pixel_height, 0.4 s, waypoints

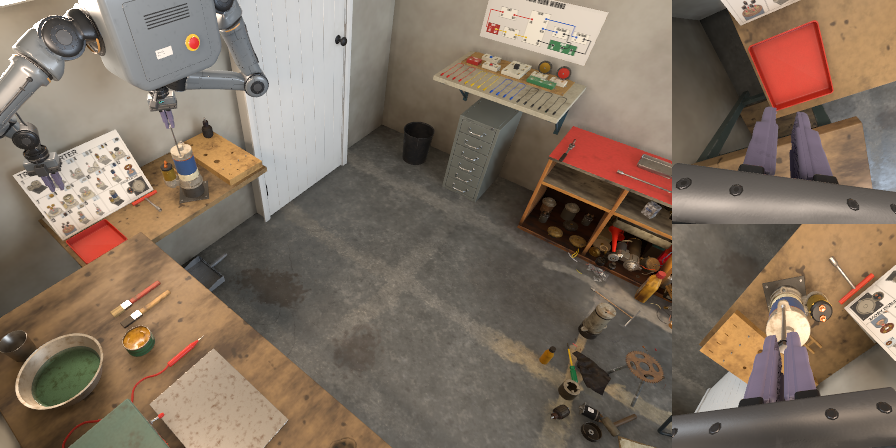R -631 869 1381, 0 100 1, -97 0 -26, 9. L -970 949 1099, 0 100 -1, 94 0 33, 18. Base. Camera 1266, 1 72 70, 100 -1 0

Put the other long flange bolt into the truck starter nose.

R175139319497500502491
